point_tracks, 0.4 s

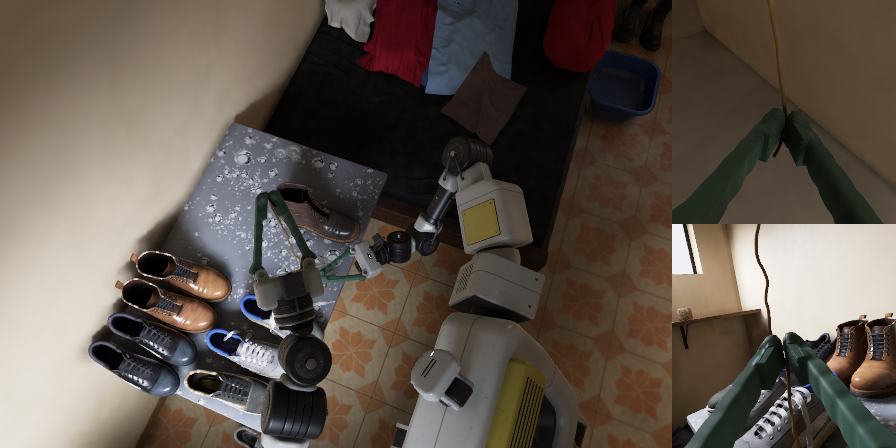R -33 144 1378, -88 31 -37, -44 -83 35, 0. L -103 -38 765, -22 -98 -1, -93 21 -30, 1. Camera 1540, -4 -38 -93
0: (360.4, 260.7, 1.422)
1: (324.7, 278.4, 1.375)
2: (321.6, 272.0, 1.382)
10: (284.8, 274.7, 0.767)
11: (261.1, 199.8, 0.762)
12: (274.3, 197.1, 0.769)

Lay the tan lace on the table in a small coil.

0: (360.5, 260.6, 1.422)
1: (326.7, 282.1, 1.370)
2: (319.8, 268.2, 1.386)
10: (279.4, 250.5, 0.770)
11: (255.4, 175.8, 0.762)
12: (268.0, 173.2, 0.768)
